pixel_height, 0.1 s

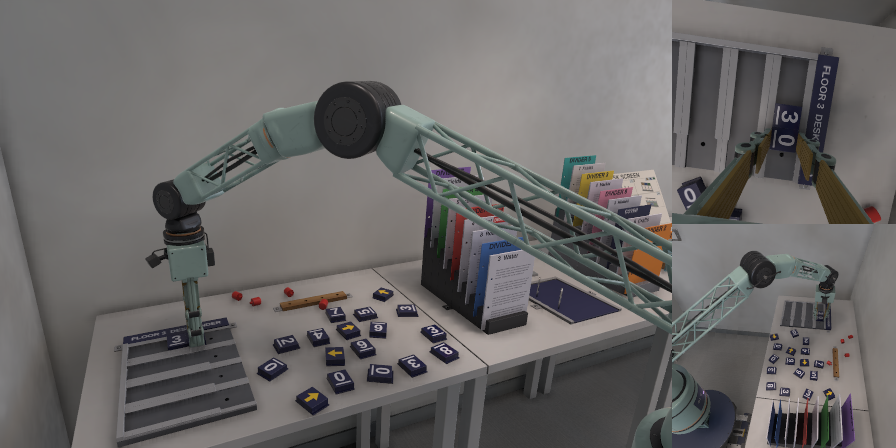R -346 595 963, 0 100 0, -38 0 92, 49. Base. Camera 639, 0 31 95, 100 0 0

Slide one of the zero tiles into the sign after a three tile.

R194330043500500500510 B500500500
